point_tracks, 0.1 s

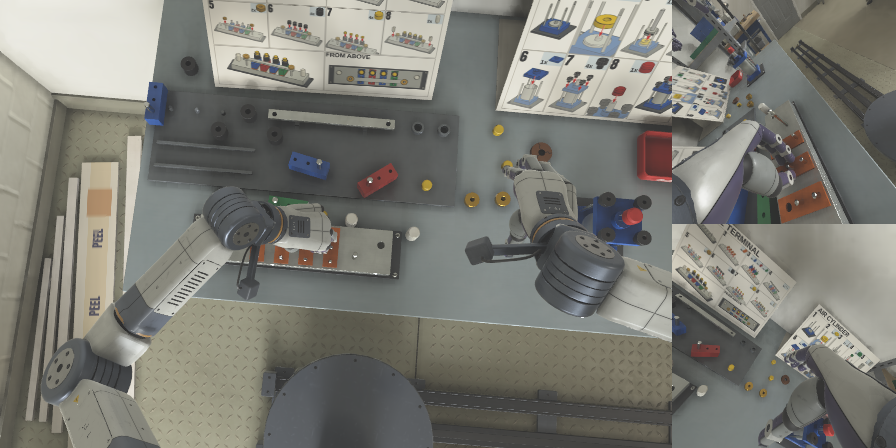R 250 -20 831, -1 16 99, 8 -98 16, 96, tips 15 -12 123, 21 106 124, 4 106 125, -13 107 122, -28 104 102. L -48 35 1031, -3 15 99, -100 0 -3, 10, tips 14 -33 125, 24 -55 125, 6 -60 125, -10 -42 58, -22 -41 52. Camera 1078, 1 -16 -99
0: (540.6, 191.0, 0.712)
1: (508.6, 249.0, 0.822)
2: (511.6, 169.5, 0.840)
3: (0.015, -0.012, 0.123)
4: (0.021, 0.106, 0.124)
5: (0.004, 0.106, 0.125)
6: (-0.013, 0.107, 0.122)
7: (-0.028, 0.104, 0.102)
10: (306.6, 234.0, 0.913)
11: (299.7, 242.8, 1.031)
12: (316.5, 242.7, 1.032)
13: (0.014, -0.033, 0.125)
14: (0.024, -0.055, 0.125)
15: (0.006, -0.060, 0.125)
16: (-0.010, -0.042, 0.058)
17: (-0.022, -0.041, 0.052)

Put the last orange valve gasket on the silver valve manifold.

0: (540.5, 190.9, 0.712)
1: (508.5, 248.9, 0.822)
2: (511.5, 169.4, 0.840)
10: (306.7, 234.0, 0.912)
11: (296.6, 242.7, 1.030)
12: (319.6, 242.7, 1.032)
13: (0.015, -0.028, 0.125)
14: (0.025, -0.066, 0.125)
15: (0.006, -0.066, 0.125)
16: (-0.010, -0.041, 0.063)
17: (-0.021, -0.040, 0.056)
